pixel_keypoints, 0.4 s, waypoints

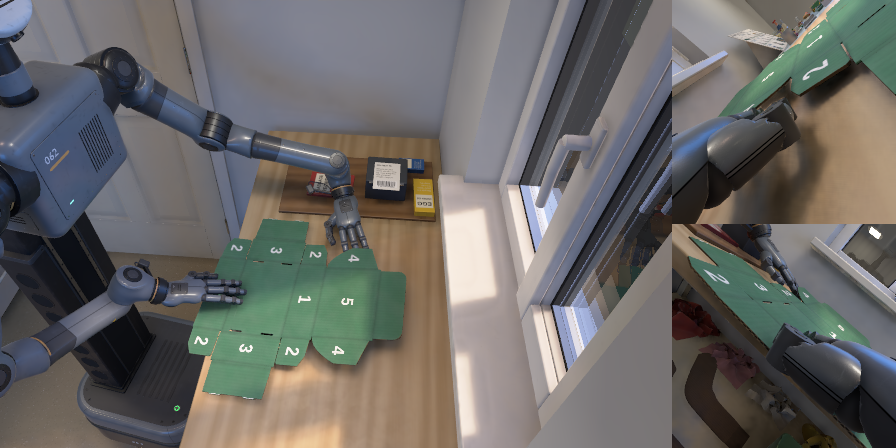R -332 212 1315, 31 60 73, 94 -32 -13, 43, tips 60 90 68, 34 146 93, 6 155 99, -22 145 95. L 38 60 1439, 19 84 51, -14 -49 86, 38, tips 61 -91 68, 33 -143 97, 6 -148 106, -22 -144 97. Base. Camera 1896, 0 -67 -74

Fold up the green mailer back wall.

R349585502363626501383616502t499500500i500501499m500494506r501494506 L504476500509521503514539497t500500500i500498497m500496496r500500500 B500500500
